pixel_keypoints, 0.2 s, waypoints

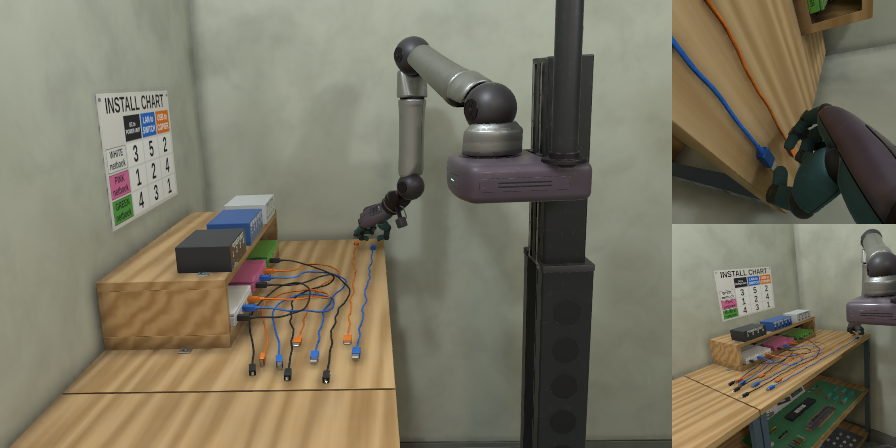R 112 49 1867, 9 67 74, -99 3 10, 11, tips 18 28 106, 18 66 108, 7 43 74, -10 40 66, -21 39 59. Base. Camera 496, -5 -97 -22

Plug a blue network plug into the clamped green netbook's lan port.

R534492502t500499500i500501500m500500500r500500500l500500500 B500500500
